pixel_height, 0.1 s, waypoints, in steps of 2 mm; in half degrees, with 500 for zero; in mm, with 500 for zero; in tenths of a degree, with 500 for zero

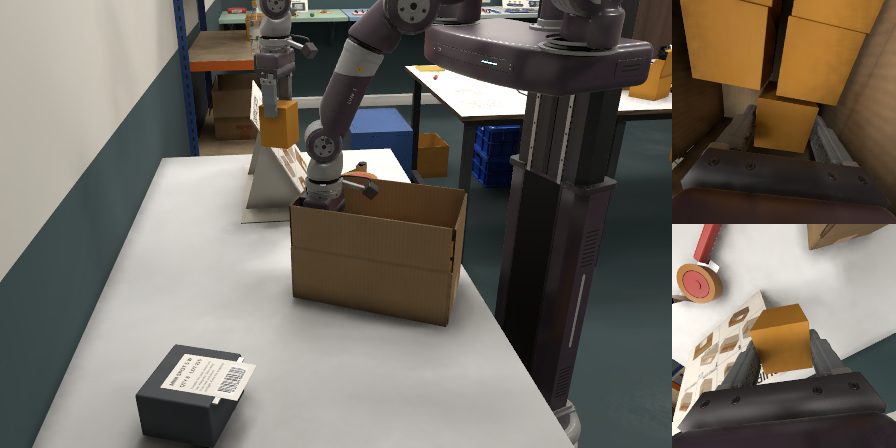R -130 338 1305, 0 100 0, -34 0 -94, 65. L -23 551 1032, 1 100 0, -34 1 -94, 75. Base. Camera 1397, 0 43 90, 100 1 0

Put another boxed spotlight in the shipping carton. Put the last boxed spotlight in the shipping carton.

R277106530500501500493 L325249423500500500499 B500500500
